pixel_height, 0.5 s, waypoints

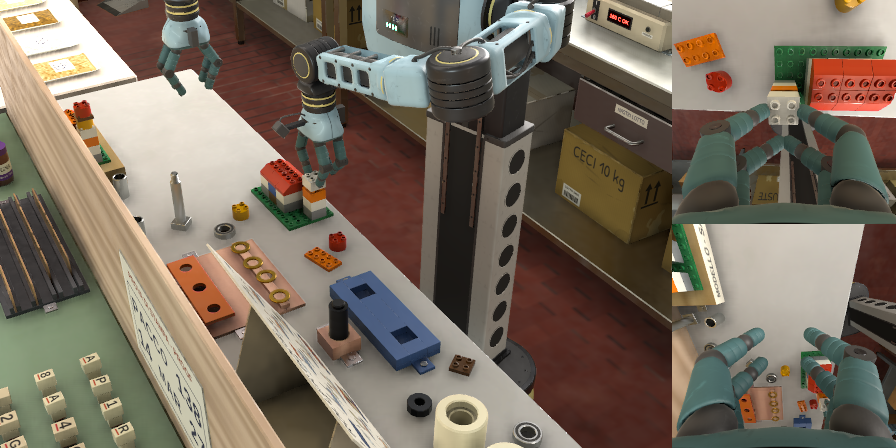R -292 703 1503, 0 100 0, 88 0 47, 40, tips 19 -28 131, 19 28 131, -19 27 131, -19 -27 131. L -40 807 1332, 1 100 -1, -51 2 86, 24, tips 18 20 130, 19 -21 131, -19 -5 125, -19 5 125. Base. Camera 899, -1 57 82, 100 2 0

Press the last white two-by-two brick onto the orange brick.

R191081197500500500499t500500500i500500500m500501500r500500500 L322177081500500500485t500471485i500543473m500523484r500477484
